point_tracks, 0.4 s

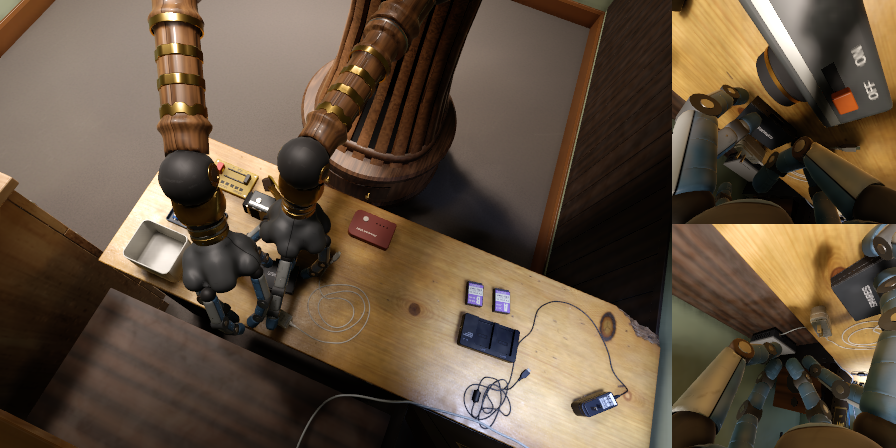R -168 168 754, 15 83 53, 96 0 -27, 16, tips 0 -18 179, 140 -2 160, 0 18 179, -18 0 179. L -92 89 870, -15 65 74, 19 -72 67, 86, tips 0 -34 121, 78 0 183, 0 -139 161, -30 -1 183. Camera 869, 7 -37 -93
0: (221.4, 264.5, 0.690)
1: (232.1, 316.3, 0.759)
2: (250.2, 317.5, 0.749)
3: (0.000, -0.018, 0.179)
4: (0.140, -0.002, 0.160)
5: (0.000, 0.018, 0.179)
6: (-0.018, 0.000, 0.179)
10: (294.8, 228.8, 0.781)
11: (296.8, 246.6, 0.905)
12: (283.3, 287.1, 0.835)
13: (0.000, -0.034, 0.121)
14: (0.078, 0.000, 0.183)
15: (0.000, -0.139, 0.161)
16: (-0.030, -0.001, 0.183)

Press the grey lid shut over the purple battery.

0: (220.7, 264.8, 0.688)
1: (231.5, 316.8, 0.757)
2: (249.6, 318.0, 0.747)
4: (0.141, 0.004, 0.160)
5: (0.000, 0.017, 0.179)
6: (-0.017, 0.000, 0.179)
10: (294.8, 228.8, 0.781)
11: (296.7, 246.6, 0.905)
12: (283.2, 287.1, 0.835)
13: (0.000, -0.034, 0.119)
15: (0.000, -0.140, 0.160)
16: (-0.029, 0.001, 0.182)
